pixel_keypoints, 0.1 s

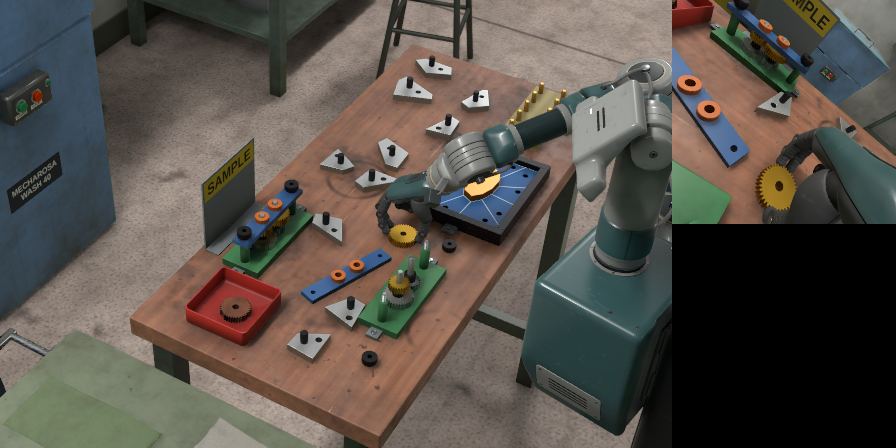R 123 13 2037, -2 77 64, -87 -33 37, 47, tips 15 16 124, 24 77 125, 6 78 125, -10 40 66, -21 39 59. Base. Camera 1347, 3 -76 -65

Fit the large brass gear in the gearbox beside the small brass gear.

R570433502580519502552503501t501511499i500496500m500496499r500500498l500500498
